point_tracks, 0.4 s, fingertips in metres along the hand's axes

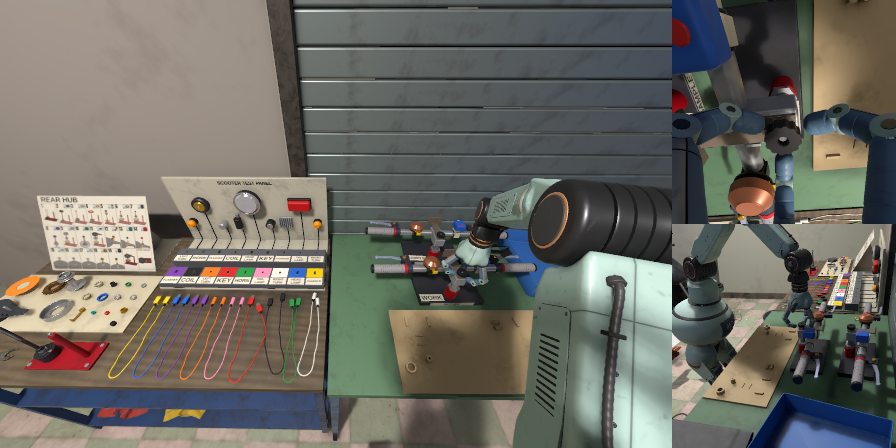R 412 168 739, 0 78 63, -59 51 -63, 39, tips 0 -27 132, 24 14 132, -24 14 132. Base. Camera 740, 0 -77 -64
0: (474.0, 248.1, 0.663)
1: (461.8, 268.1, 0.757)
2: (457.6, 279.7, 0.720)
3 thumb: (0.000, -0.027, 0.132)
4 index: (0.024, 0.014, 0.132)
5 middle: (-0.024, 0.014, 0.132)
base: (0.000, 0.000, 0.000)

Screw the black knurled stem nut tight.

0: (474.0, 248.1, 0.663)
1: (461.4, 269.1, 0.754)
2: (458.0, 278.7, 0.724)
3 thumb: (0.000, -0.023, 0.132)
4 index: (0.018, 0.011, 0.132)
5 middle: (-0.018, 0.011, 0.132)
